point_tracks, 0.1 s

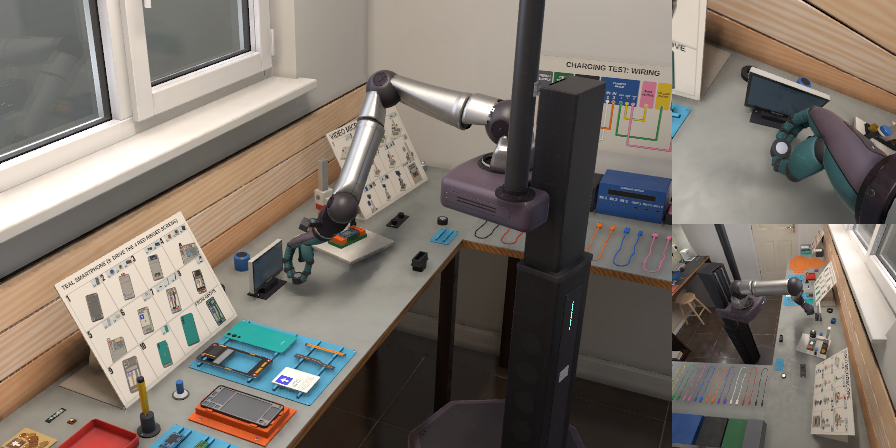R -100 134 2092, -11 96 24, -74 -24 63, 26, tips 15 26 124, 24 66 125, 6 67 125, -10 42 57, -22 41 52. Base. Camera 1053, -1 -91 -42
0: (301.3, 229.9, 2.063)
1: (303.0, 276.3, 2.077)
2: (290.6, 271.4, 2.106)
3: (0.015, 0.026, 0.124)
4: (0.024, 0.066, 0.125)
5: (0.006, 0.067, 0.125)
6: (-0.010, 0.042, 0.057)
7: (-0.022, 0.041, 0.052)
base: (0.000, 0.000, 0.000)

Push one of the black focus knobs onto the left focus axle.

0: (295.2, 216.5, 2.052)
1: (303.5, 260.4, 2.085)
2: (294.9, 257.8, 2.105)
3: (0.017, 0.045, 0.118)
4: (0.023, 0.056, 0.122)
5: (0.006, 0.057, 0.121)
7: (-0.021, 0.041, 0.051)
